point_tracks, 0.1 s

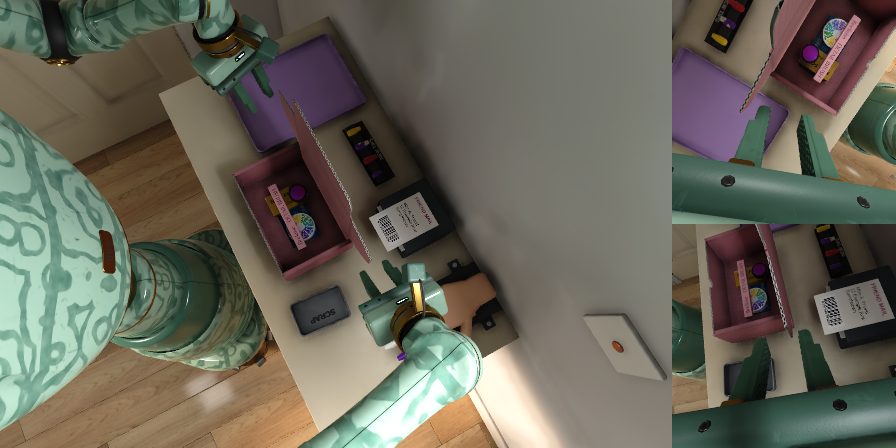R 66 80 686, -30 -41 86, 90 -42 11, 29. L -131 -213 722, 22 39 89, -69 71 -14, 28. Base. Camera 897, 0 -21 -98
0: (410.0, 318.4, 0.582)
1: (362.6, 279.7, 0.683)
2: (389.9, 266.3, 0.688)
10: (224.9, 41.5, 0.614)
11: (246.7, 106.0, 0.718)
12: (267.2, 86.7, 0.725)
base: (0.000, 0.000, 0.000)

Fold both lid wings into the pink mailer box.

0: (413.5, 316.0, 0.585)
1: (364.5, 278.5, 0.685)
2: (391.3, 264.2, 0.690)
10: (237.9, 17.5, 0.611)
11: (252.1, 85.7, 0.715)
12: (275.3, 71.3, 0.721)
